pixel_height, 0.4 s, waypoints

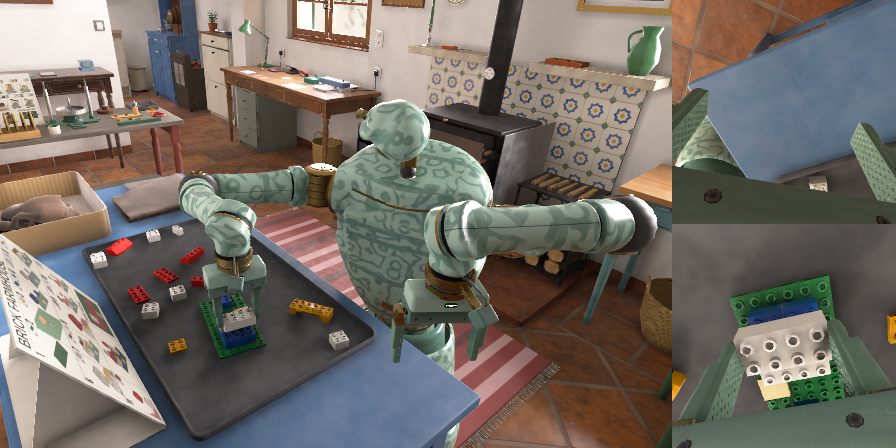R -173 583 709, 0 100 -1, -89 0 -46, 62. L 172 481 516, -1 100 -1, -100 -1 -9, 110. Base. Camera 664, 2 46 89, 100 -4 0

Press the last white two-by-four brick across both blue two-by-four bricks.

R237318071501500501490 L434351182 B500500500
